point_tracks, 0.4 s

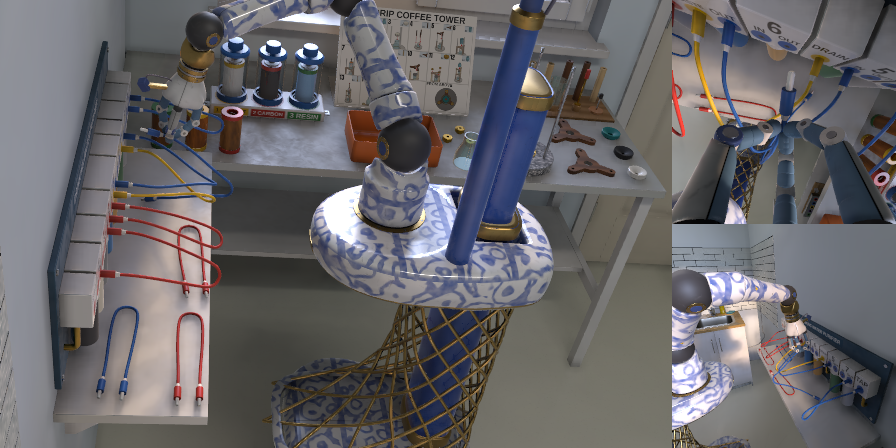R -348 -189 1863, -36 75 55, 10 -56 83, 2, tips 0 -12 145, 7 4 143, -4 5 143. Base. Camera 1253, 14 -79 -59
0: (185.7, 86.1, 1.797)
1: (169.1, 136.2, 1.854)
2: (171.7, 131.3, 1.872)
3: (0.000, -0.012, 0.145)
4: (0.007, 0.004, 0.143)
5: (-0.004, 0.005, 0.143)
base: (0.000, 0.000, 0.000)

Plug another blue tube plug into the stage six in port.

0: (178.0, 124.1, 1.787)
1: (161.2, 173.2, 1.844)
2: (163.8, 168.2, 1.861)
3: (0.000, 0.003, 0.136)
4: (-0.010, -0.006, 0.131)
5: (0.010, -0.006, 0.131)
